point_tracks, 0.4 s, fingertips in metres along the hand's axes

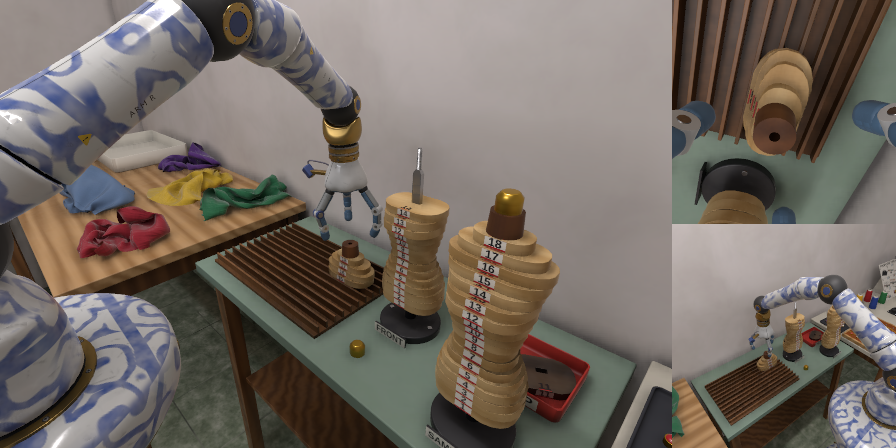R 28 5 830, 8 90 43, 87 -28 42, 97, tips 0 -57 146, 49 28 147, -49 28 147. Base. Camera 1275, -4 -90 -44
0: (344.3, 171.5, 0.778)
1: (324.0, 233.3, 0.805)
2: (370.9, 217.9, 0.854)
3 thumb: (0.000, -0.057, 0.146)
4 index: (0.049, 0.028, 0.147)
5 middle: (-0.049, 0.028, 0.147)
base: (0.000, 0.000, 0.000)

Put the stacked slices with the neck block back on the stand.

0: (343.7, 180.6, 0.800)
1: (324.9, 241.9, 0.817)
2: (363.4, 223.7, 0.888)
5 middle: (-0.049, 0.029, 0.147)
